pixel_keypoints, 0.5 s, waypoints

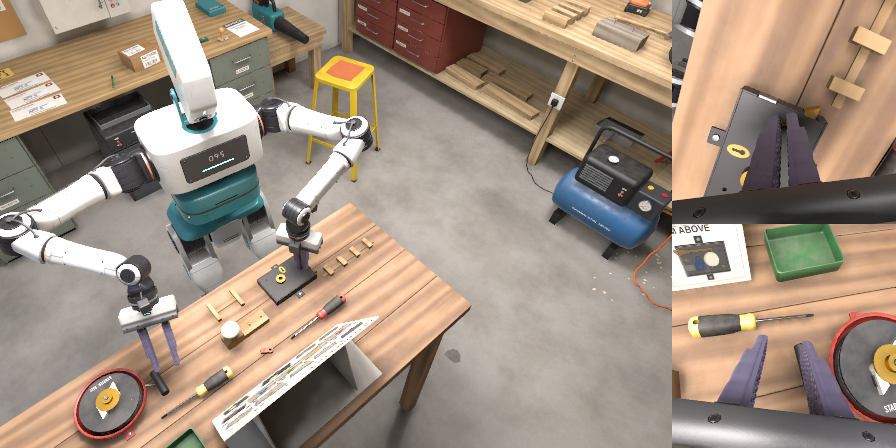R -432 353 1164, 19 94 28, -94 26 -23, 39. L -105 131 1439, 1 63 77, 95 24 -21, 8. Base. Camera 2103, 0 -64 -77

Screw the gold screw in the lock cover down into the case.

R316643500 L463526500472562499460559500 B500500500
